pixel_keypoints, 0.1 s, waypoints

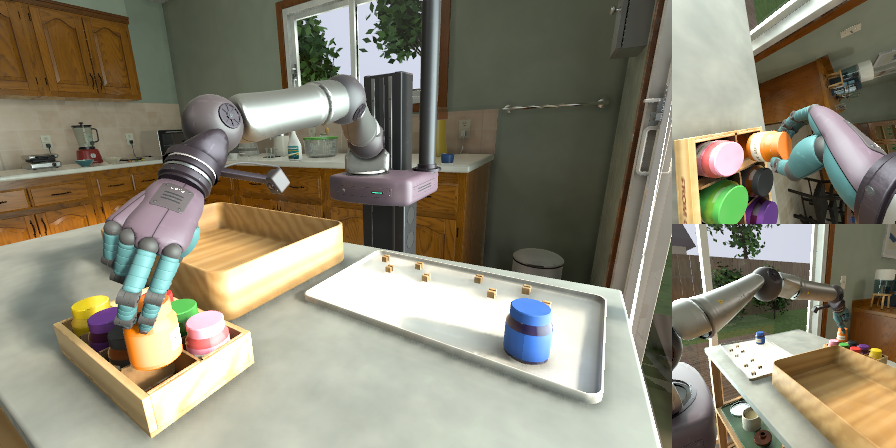R -202 89 367, -36 93 13, 17 20 -96, 37, tips 15 21 124, 23 74 125, 6 74 125, -10 43 56, -22 41 51. Base. Camera 298, -5 -96 -27

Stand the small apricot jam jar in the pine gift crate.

R345473500319614482305641523t502526493i499488498m500488496r500500500l501498501 B500500500
